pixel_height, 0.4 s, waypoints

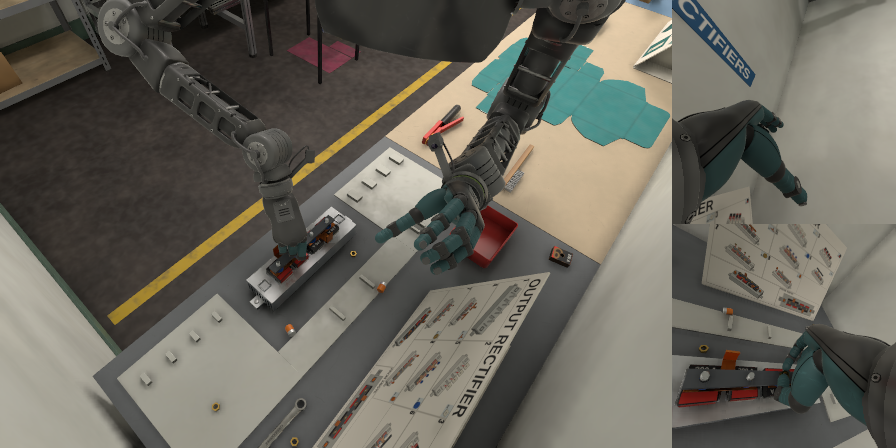R -67 729 455, -1 100 -1, 32 -1 -95, 3, tips 17 33 107, 18 57 108, 7 45 62, -10 43 56. L 92 411 270, -82 15 -55, -27 75 61, 96, tips 15 12 123, 21 -106 124, 4 -106 125, -13 -107 122. Base. Camera 805, 2 81 58, 100 -3 0

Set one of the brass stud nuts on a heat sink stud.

R295248076500500500505t500497500i499505500m500499505r500499504 L402240395m500500500 B500500500
